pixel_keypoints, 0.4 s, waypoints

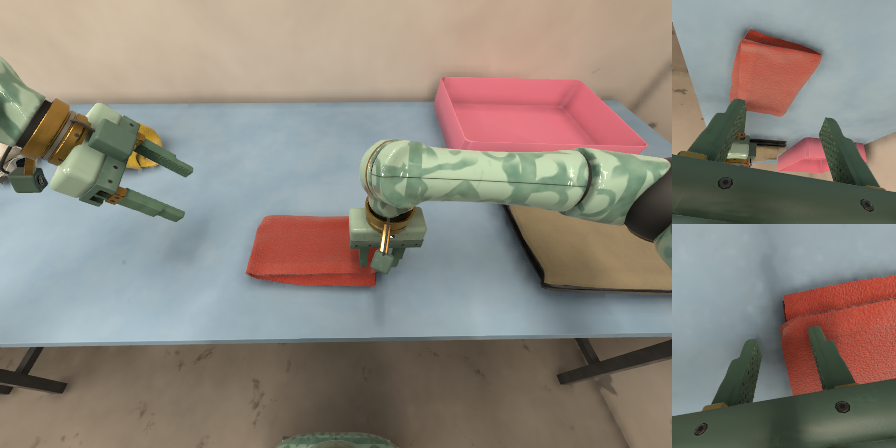R 78 65 508, 2 61 79, -100 2 0, 45. L -231 -49 407, 55 36 75, -10 -86 49, 70. Base. Head 0 52. Camera 484, 0 -62 -79

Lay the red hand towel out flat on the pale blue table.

R549497520558556516523557516 L239377500 B500500500 E500499
